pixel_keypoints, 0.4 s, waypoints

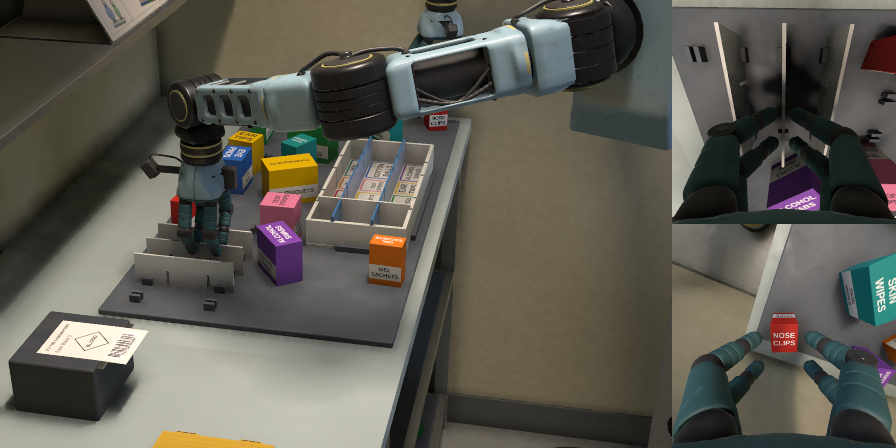R 196 -285 2134, -1 89 45, -98 8 -17, 44, tips 19 -30 131, 19 30 131, -19 31 131, -19 -31 131. L -190 27 1627, 0 90 44, 20 -44 88, 11, tips 19 14 131, 19 -14 131, -19 -14 131, -19 14 131. Base. Camera 810, 0 -89 -45

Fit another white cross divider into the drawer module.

R603188500617277500583280500t500499500i500501500m500501500r500499499 L368414501373520498369532502t500496500i500504500m500504500r500496500 B500500500
